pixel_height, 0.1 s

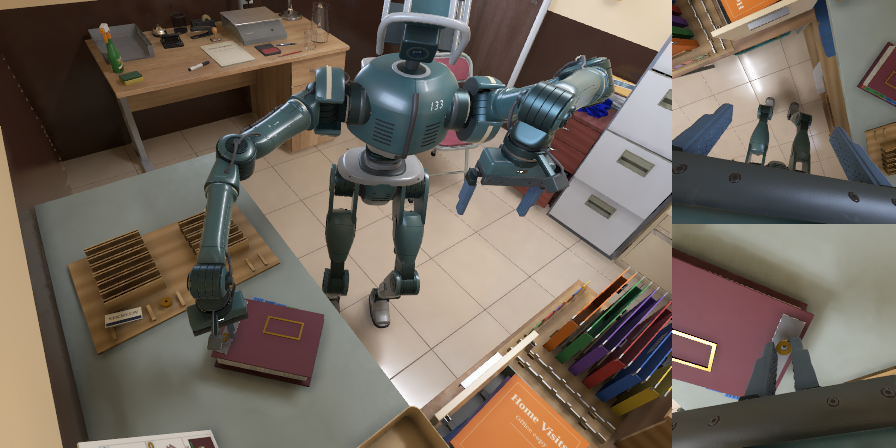R -187 797 395, 0 100 0, -91 0 -42, 17. L 333 469 506, 0 100 0, -100 0 -4, 110. Base. Camera 889, 6 73 69, 100 -8 0

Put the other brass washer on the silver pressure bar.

R224334087500500500496
